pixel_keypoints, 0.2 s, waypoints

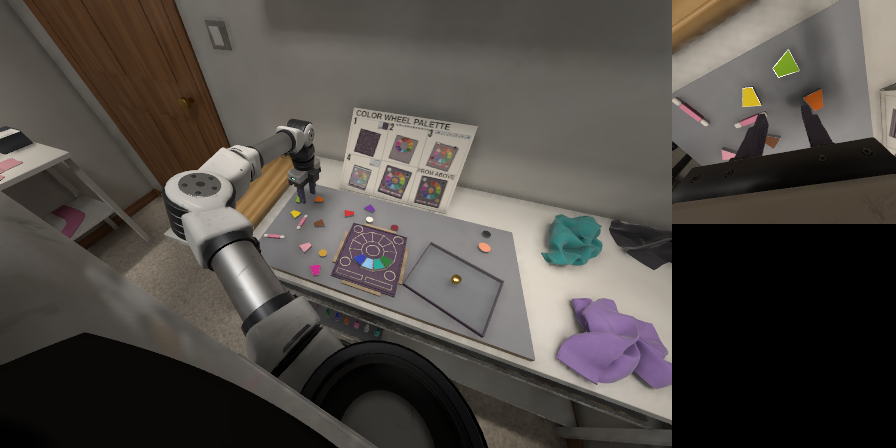R -98 -100 779, 0 66 75, 53 -64 56, 47. Base. Camera 1361, 0 -66 -75

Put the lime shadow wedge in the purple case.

R459410542460461537468444540
